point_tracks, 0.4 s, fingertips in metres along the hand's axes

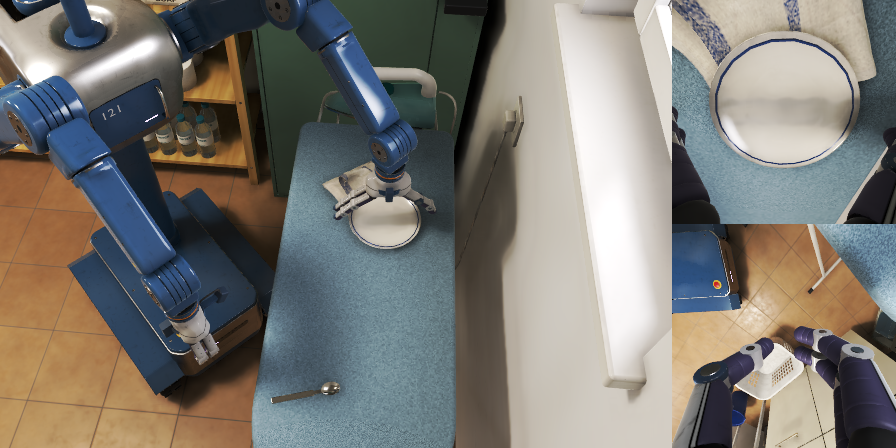R -260 225 1217, 0 57 82, 63 64 -44, 20, tips 0 -19 145, 12 18 146, -12 18 147. L 106 -21 1413, 0 56 83, 100 -1 1, 126, tips 0 102 126, 12 -102 129, -12 -102 129. Camera 2063, 0 -57 -82
0: (184.2, 314.2, 1.118)
1: (190.8, 335.2, 1.226)
2: (202.5, 350.7, 1.208)
3 thumb: (0.000, -0.019, 0.145)
4 index: (0.012, 0.018, 0.146)
5 middle: (-0.012, 0.018, 0.147)
10: (387.4, 179.4, 1.314)
11: (417.1, 213.0, 1.414)
12: (350.2, 213.9, 1.413)
13 thumb: (0.000, 0.102, 0.126)
14 index: (0.012, -0.102, 0.129)
15 middle: (-0.012, -0.102, 0.129)

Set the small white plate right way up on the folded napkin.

0: (184.3, 314.2, 1.118)
1: (190.8, 335.2, 1.226)
2: (202.6, 350.8, 1.208)
3 thumb: (0.000, -0.020, 0.145)
5 middle: (-0.012, 0.018, 0.146)
10: (387.1, 185.1, 1.331)
11: (416.6, 217.9, 1.431)
12: (350.4, 218.8, 1.429)
14 index: (0.012, -0.103, 0.129)
